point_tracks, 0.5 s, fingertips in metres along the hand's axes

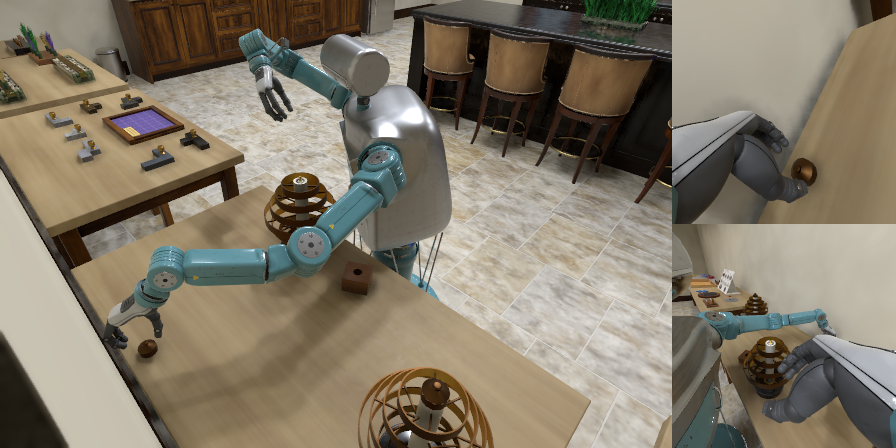R -147 -327 1144, 55 74 39, -25 59 -77, 46, tips 15 16 125, 21 77 126, 4 77 126. L -432 248 870, 0 79 61, 96 -16 22, 55, tips 15 -12 125, 21 -82 125, 4 -82 125. Base. Camera 1542, 1 -79 -61
0: (258.5, 74.0, 1.098)
1: (288.4, 106.3, 1.169)
2: (280.5, 114.7, 1.119)
3 thumb: (0.015, 0.016, 0.125)
4 index: (0.021, 0.077, 0.126)
5 middle: (0.004, 0.077, 0.126)
10: (121.6, 298.7, 0.797)
11: (157.4, 331.6, 0.878)
12: (121.0, 339.3, 0.862)
13 thumb: (0.015, -0.012, 0.125)
14 index: (0.021, -0.082, 0.125)
15 middle: (0.004, -0.082, 0.125)
base: (0.000, 0.000, 0.000)

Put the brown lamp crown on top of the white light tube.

0: (258.5, 73.9, 1.098)
1: (288.4, 106.2, 1.170)
2: (280.5, 114.7, 1.119)
10: (127.9, 310.1, 0.819)
11: (162.3, 341.1, 0.900)
12: (126.7, 348.8, 0.884)
